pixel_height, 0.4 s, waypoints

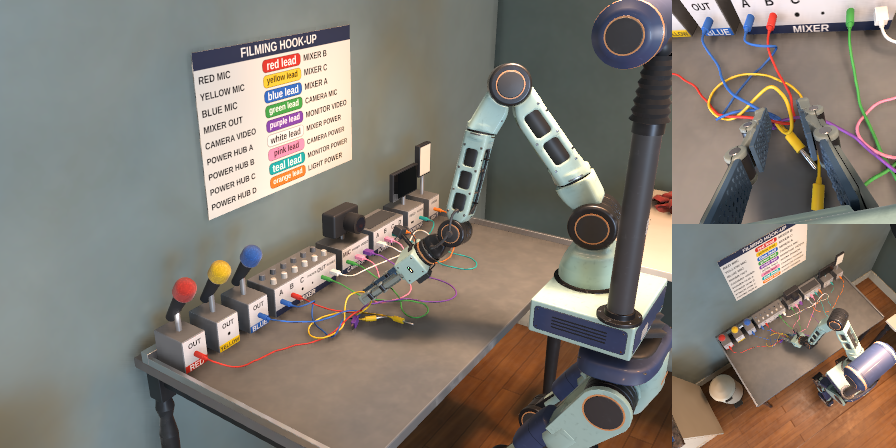R 63 818 1503, -70 67 22, 30 0 95, 32. Base. Camera 899, -1 39 92, 100 3 0

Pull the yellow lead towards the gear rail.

R371299062499485497500 B500500500
